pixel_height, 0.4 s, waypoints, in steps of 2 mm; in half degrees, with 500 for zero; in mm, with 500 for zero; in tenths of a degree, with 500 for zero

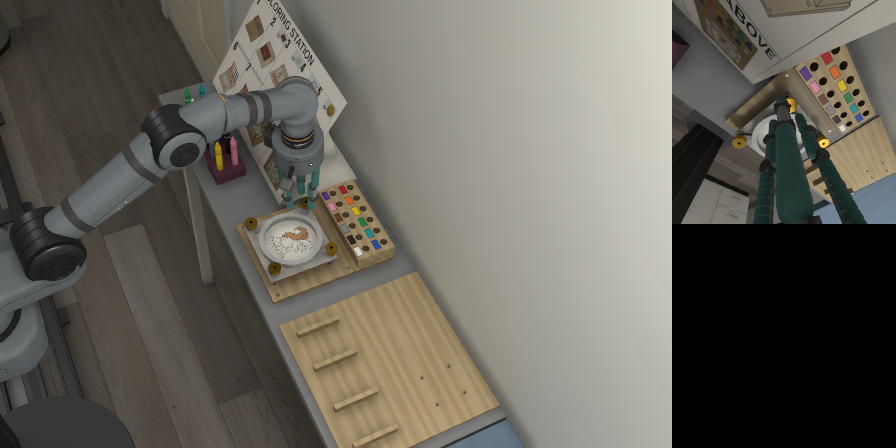R -21 1356 1056, 3 100 3, 87 -4 49, 36. Base. Camera 2295, 3 81 59, 100 -4 0

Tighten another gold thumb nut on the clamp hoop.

R307195470498422498500
